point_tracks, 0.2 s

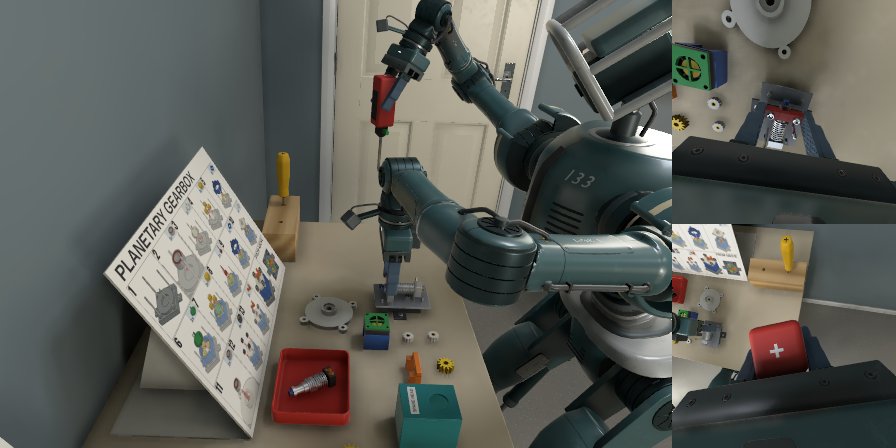R 101 -268 1085, -50 83 24, -35 -45 82, 42. L 101 104 923, -4 89 46, 2 -46 89, 47. Base. Camera 576, 3 -88 -47
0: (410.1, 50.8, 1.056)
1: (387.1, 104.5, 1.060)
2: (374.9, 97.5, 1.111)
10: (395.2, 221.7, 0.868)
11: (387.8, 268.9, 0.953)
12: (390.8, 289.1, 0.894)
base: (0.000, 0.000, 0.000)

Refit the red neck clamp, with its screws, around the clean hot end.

0: (410.3, 50.4, 1.056)
1: (386.2, 103.6, 1.064)
2: (376.0, 97.7, 1.106)
10: (395.9, 222.8, 0.868)
11: (389.0, 270.8, 0.951)
12: (391.7, 289.2, 0.897)
